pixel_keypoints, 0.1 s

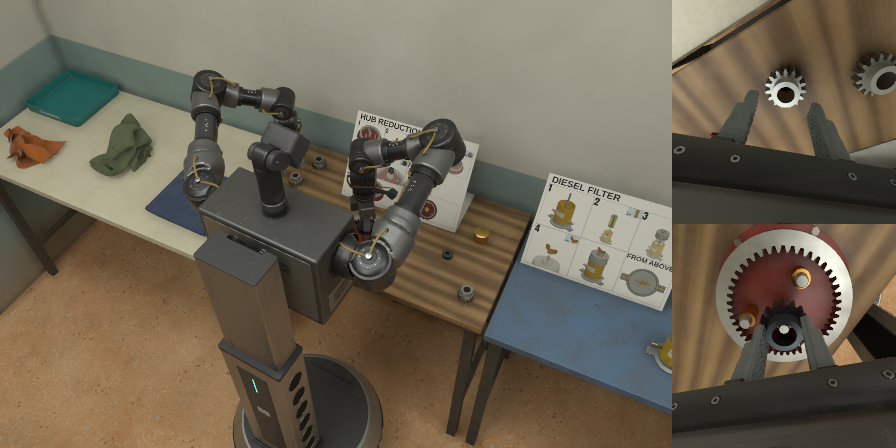R 93 -4 1935, 6 66 75, 14 74 -66, 35. L -150 -198 2179, 6 66 75, 92 -32 21, 54. Base. Camera 1565, -6 -66 -75

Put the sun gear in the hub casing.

R527461505528497499529504511 L453376500 B500500500
